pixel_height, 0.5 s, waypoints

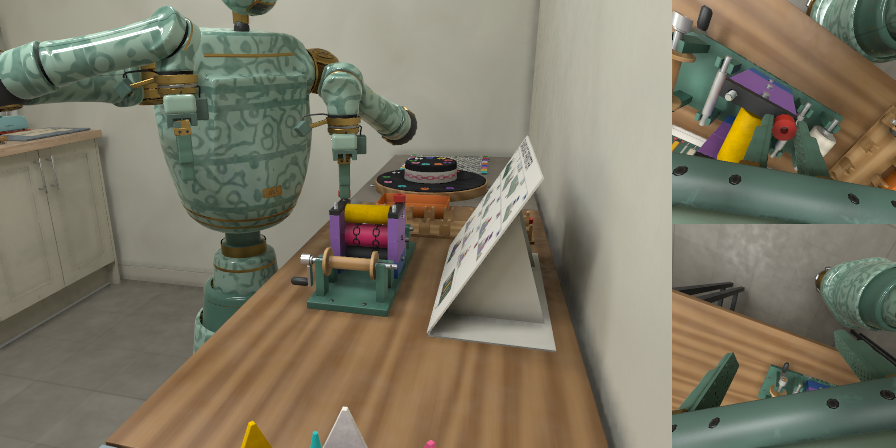R -260 164 868, 0 100 0, -31 0 95, 110. L 11 255 1039, 0 100 0, -2 0 100, 25. Base. Camera 424, -1 30 95, 100 3 0

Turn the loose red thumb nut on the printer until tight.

R186165260 L345189169500377500509 B500500500
